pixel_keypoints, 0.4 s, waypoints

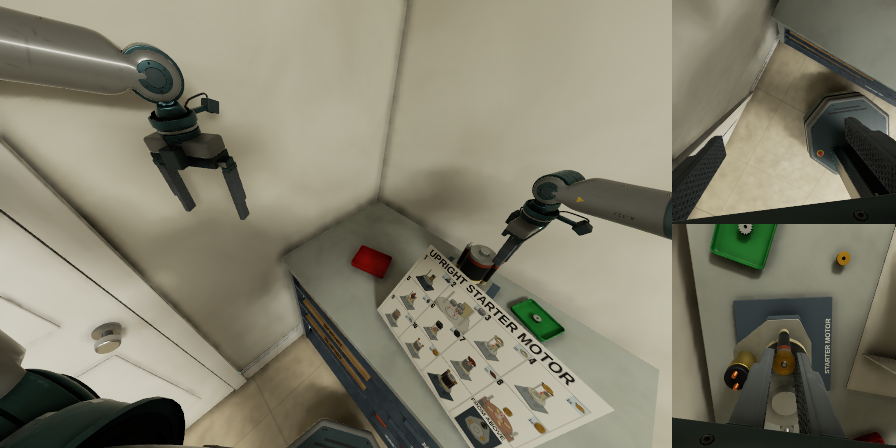R 507 107 687, 0 74 68, -87 34 -37, 22. L -274 -35 511, 0 74 68, 98 14 -16, 128. Base. Camera 1610, 0 -73 -68

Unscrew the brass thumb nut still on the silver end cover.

R685509499661546498665555499 L357403499409482500352469500 B500500500
